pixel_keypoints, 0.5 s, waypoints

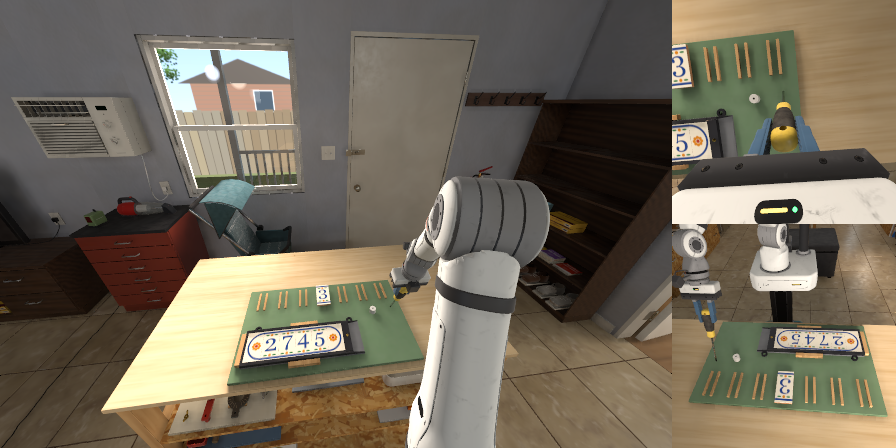R 229 232 780, -4 68 73, 99 -5 10, 32. Camera 749, 0 -88 -48

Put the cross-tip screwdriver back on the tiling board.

R576590486562625467573623466
